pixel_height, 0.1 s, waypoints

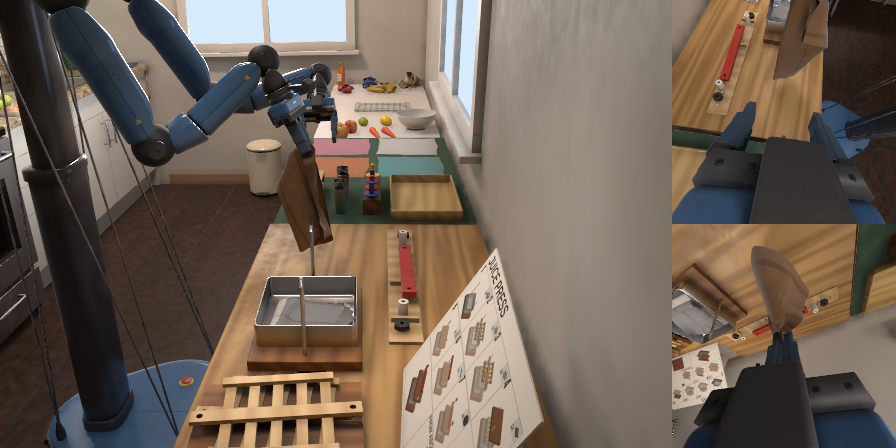R -85 402 1414, 40 91 -9, 32 -5 95, 3. L -61 443 1645, -1 64 -76, -100 5 6, 77. Base. Camera 709, -1 40 92, 100 3 0

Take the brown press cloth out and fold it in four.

R303146306495490496503 L321139260500508502497 B500500500
